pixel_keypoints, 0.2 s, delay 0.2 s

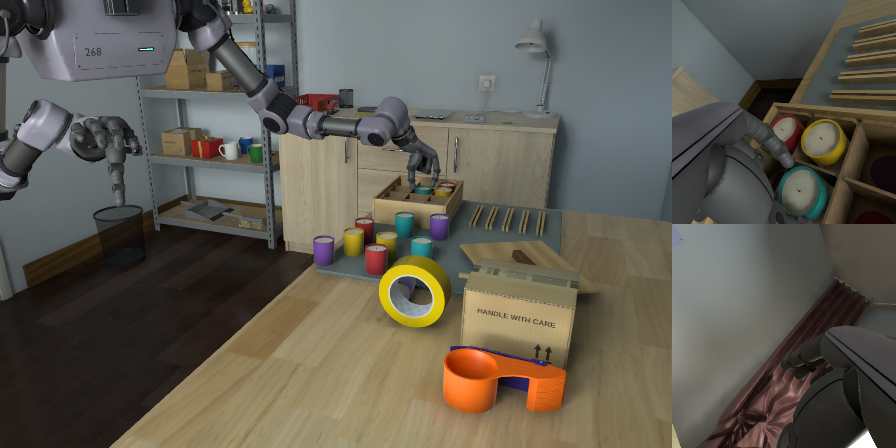R -318 -77 804, 43 75 -51, 34 -66 -67, 96, tips 15 -12 123, 26 105 124, 5 106 125, -16 106 122, -40 102 103. L 240 -113 1495, 1 94 34, -86 18 -48, 30, tips 15 -15 124, 23 -76 126, 5 -45 63, -12 -43 56, -28 -40 51. Base. Camera 496, -2 -94 -35

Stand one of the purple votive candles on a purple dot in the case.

R270344500 L592367455583435457596432455t499500500i500499500m500502509r500502508l501502507
